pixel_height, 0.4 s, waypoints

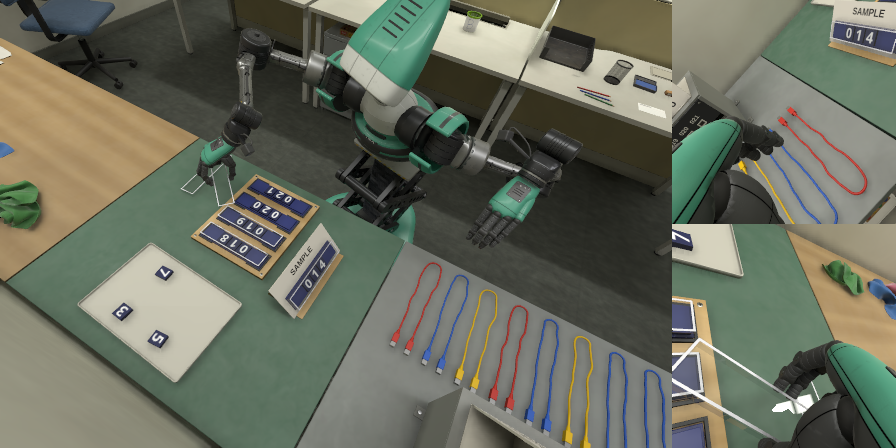R -281 744 689, 0 100 0, -94 0 -33, 42, tips 15 17 124, 24 75 125, 7 75 125, -10 41 57, -22 41 52. L 416 605 466, 0 100 0, 71 0 71, 96, tips 15 12 123, 21 -106 124, 4 -106 125, -13 -107 122, -28 -104 102. Base. Camera 821, 7 81 59, 100 -9 0

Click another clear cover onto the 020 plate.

R251195065500442499485t501513498i500493499m500493498r500501499l500500499 L484223215
